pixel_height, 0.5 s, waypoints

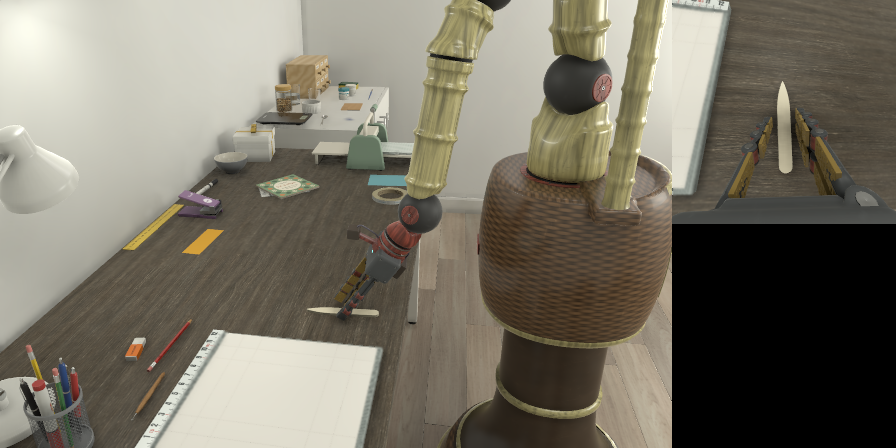R 3 667 1048, -51 84 19, 13 -14 98, 38. Camera 693, -1 42 91, 100 3 0

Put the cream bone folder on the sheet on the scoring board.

R345303027505500500475
